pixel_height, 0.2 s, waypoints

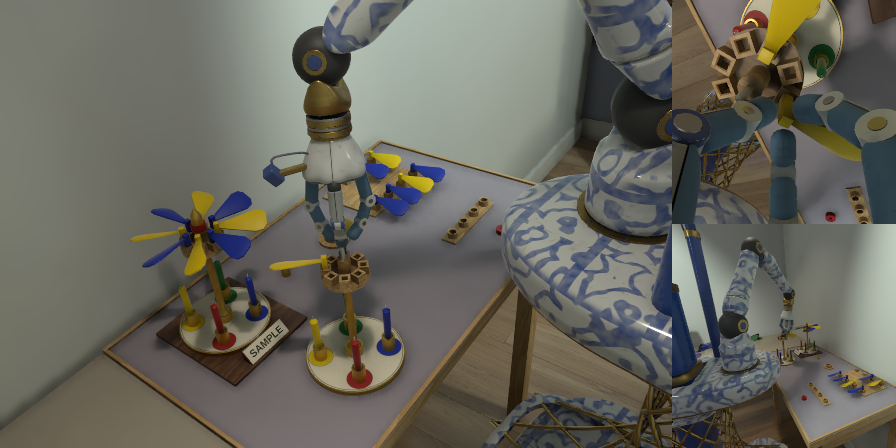R -47 537 712, 1 98 -19, 1 19 98, 15, tips 0 -14 146, 14 7 147, -15 8 147. Base. Camera 761, -6 59 81, 99 10 0

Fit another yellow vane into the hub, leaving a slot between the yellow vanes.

R340226236503500500493t500503500i496498500m505498500 B500500500
